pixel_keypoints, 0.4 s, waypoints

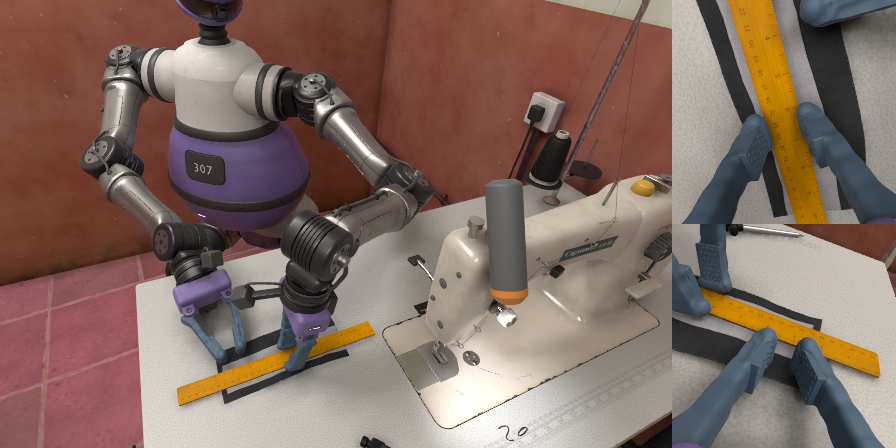R -163 190 590, 52 76 -39, -83 32 -46, 13. L -68 194 590, -22 81 55, -40 -59 70, 22. Camera 1301, 4 -78 -63

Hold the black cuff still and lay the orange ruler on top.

R364589503405676505382694502 L468605501448666508460709492
